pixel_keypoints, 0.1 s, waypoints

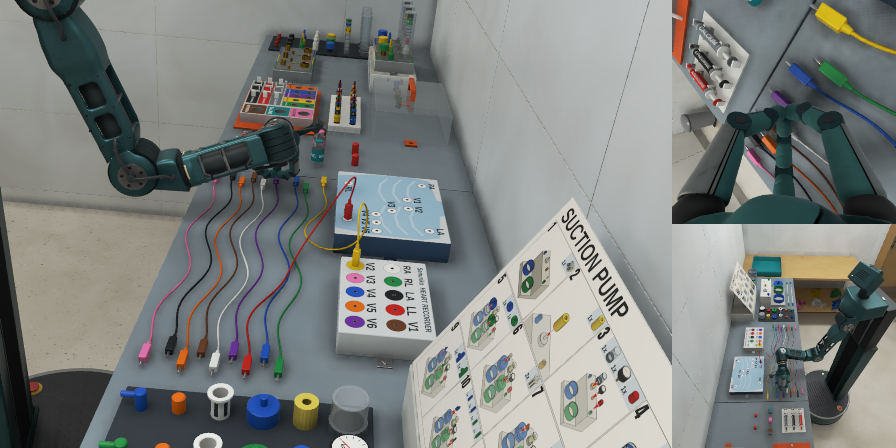R -128 -115 1580, -9 43 90, -2 90 -43, 0, tips 0 -6 152, 8 5 152, -8 5 152. Base. Camera 705, 9 -87 -48

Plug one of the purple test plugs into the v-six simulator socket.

R441379502441417502440429502t500503498i495497498m504498498 B500500500
